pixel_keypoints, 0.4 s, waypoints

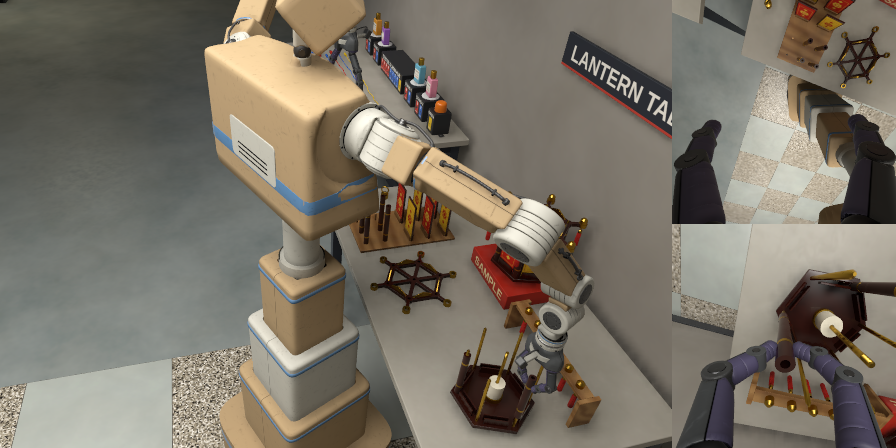R 444 363 1233, -4 78 62, -47 -56 68, 12, tips 0 -14 145, 0 15 146. L 25 -432 1620, -3 79 62, 60 51 -62, 126, tips 0 75 146, 0 -74 147. Base. Camera 1231, 2 -79 -62

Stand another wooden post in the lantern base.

R702705523692758525685748518t500510496i500486494 L509224500 B500500500
